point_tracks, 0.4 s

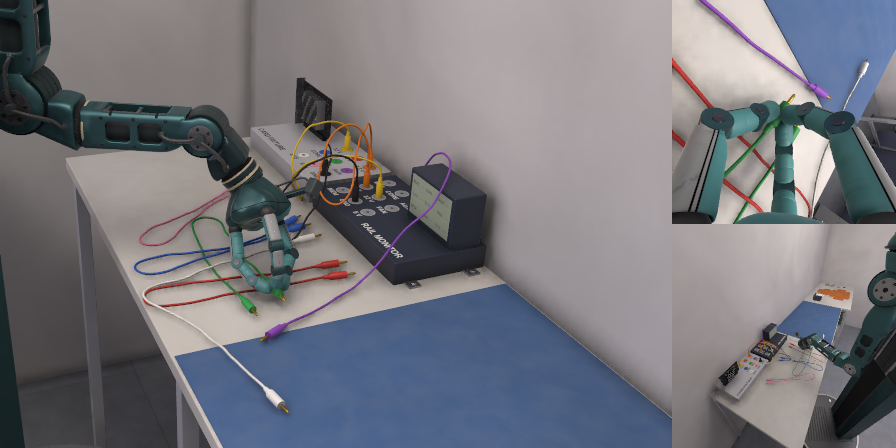R -88 83 1256, 25 93 -26, -62 -5 -78, 5, tips 0 -14 152, 5 3 150, -12 7 152. Base. Camera 677, 6 -89 -45
0: (255.1, 203.8, 1.287)
1: (280.0, 280.3, 1.266)
2: (268.2, 280.4, 1.246)
3: (0.000, -0.014, 0.152)
4: (0.005, 0.003, 0.150)
5: (-0.012, 0.007, 0.152)
base: (0.000, 0.000, 0.000)

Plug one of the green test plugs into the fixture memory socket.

0: (255.9, 199.6, 1.287)
1: (281.6, 275.6, 1.266)
2: (271.1, 275.7, 1.247)
3: (0.000, -0.011, 0.151)
4: (0.006, 0.004, 0.150)
5: (-0.009, 0.005, 0.150)
